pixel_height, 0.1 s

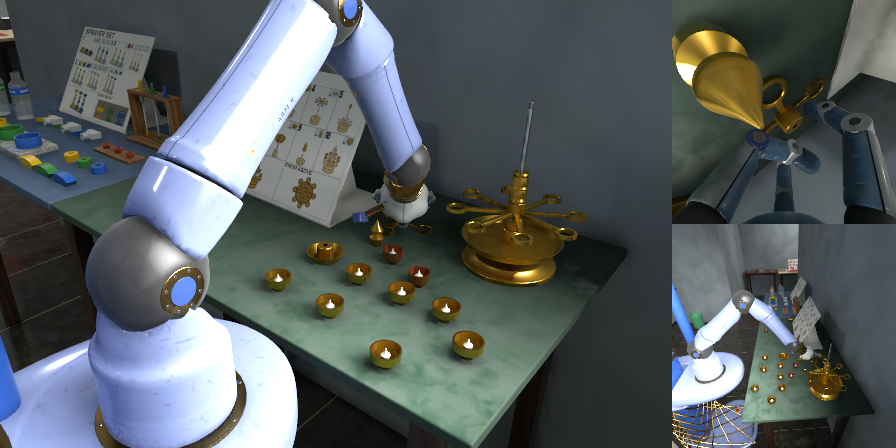R 131 480 1001, 9 71 70, 8 -70 71, 48, tips 0 28 103, 29 17 147, -29 17 147. Base. Camera 500, 0 44 90, 100 0 0

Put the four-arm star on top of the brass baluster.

R401219014500500500501t500500500i500500500m499499501 B500500500
